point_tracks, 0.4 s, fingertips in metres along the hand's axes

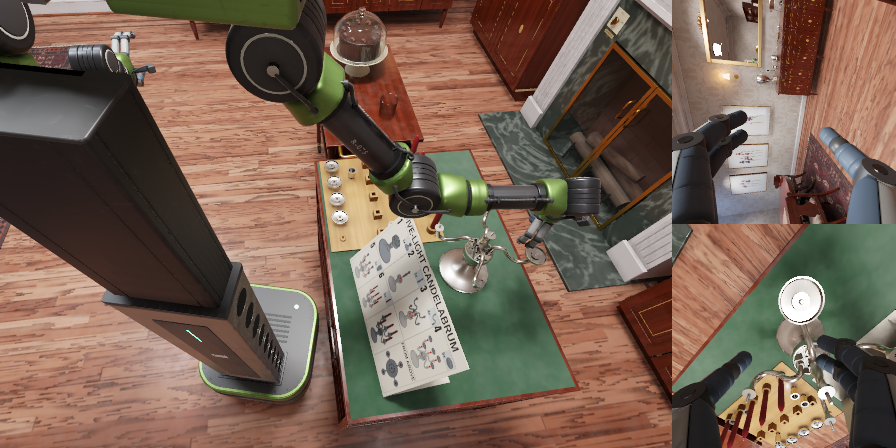R 524 16 928, -6 54 84, -53 69 -49, 71, tips 0 -44 145, 12 44 146, -12 43 146. L -573 -481 975, -13 -73 67, -1 67 74, 80, tips 0 49 146, 12 -48 147, -12 -48 147. Base. Camera 1817, 2 -53 -85
0: (555.1, 202.8, 0.827)
1: (533.0, 217.5, 0.950)
2: (524.4, 241.1, 0.906)
3 thumb: (0.000, -0.044, 0.145)
4 index: (0.012, 0.044, 0.146)
5 middle: (-0.012, 0.043, 0.146)
10: (121.3, 72.6, 0.895)
11: (140.7, 71.5, 1.012)
12: (125.7, 35.0, 0.938)
13 thumb: (0.000, 0.049, 0.146)
14 index: (0.012, -0.048, 0.147)
15 middle: (-0.012, -0.048, 0.147)
base: (0.000, 0.000, 0.000)

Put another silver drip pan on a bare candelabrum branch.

0: (513.0, 171.2, 0.870)
1: (491.9, 187.8, 0.995)
2: (492.9, 212.7, 0.945)
3 thumb: (0.000, -0.045, 0.145)
5 middle: (-0.012, 0.044, 0.146)
10: (121.4, 72.4, 0.895)
11: (141.0, 71.4, 1.013)
12: (125.9, 34.9, 0.939)
14 index: (0.012, -0.048, 0.146)
15 middle: (-0.012, -0.048, 0.146)
